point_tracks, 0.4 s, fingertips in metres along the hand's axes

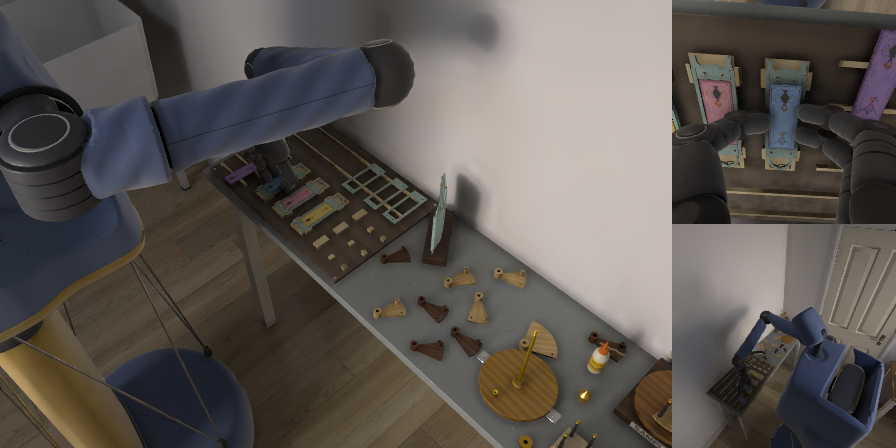R -156 -116 1723, 7 66 75, -65 -54 53, 28, tips 0 -27 159, 15 24 160, -15 24 161. Base. Camera 2033, -5 -66 -75
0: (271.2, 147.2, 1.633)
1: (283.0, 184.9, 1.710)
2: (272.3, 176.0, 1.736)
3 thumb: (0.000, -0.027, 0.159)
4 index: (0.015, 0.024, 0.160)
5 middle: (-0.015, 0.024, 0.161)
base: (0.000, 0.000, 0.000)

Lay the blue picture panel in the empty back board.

0: (271.5, 147.8, 1.634)
1: (283.2, 185.3, 1.711)
2: (272.6, 176.6, 1.737)
3 thumb: (0.000, -0.028, 0.158)
